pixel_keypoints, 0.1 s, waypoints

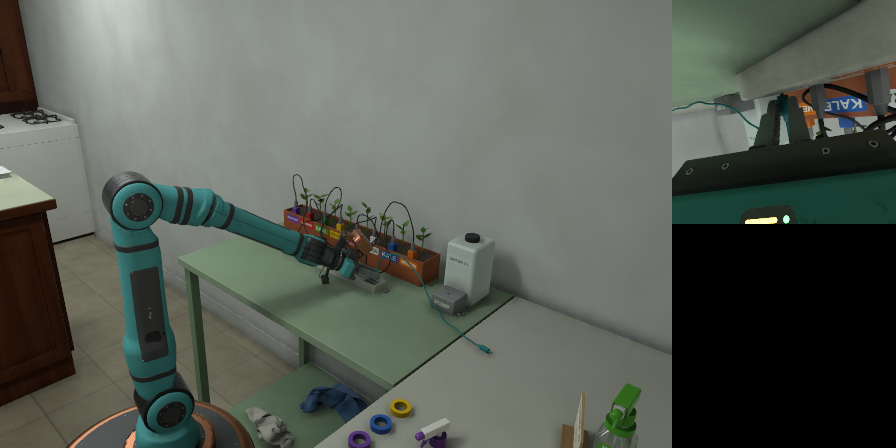R 121 158 1669, 88 35 32, -18 -37 91, 12. Base. Camera 816, 1 -93 -37

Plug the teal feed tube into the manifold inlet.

R505559503538580507537576500 B501500500
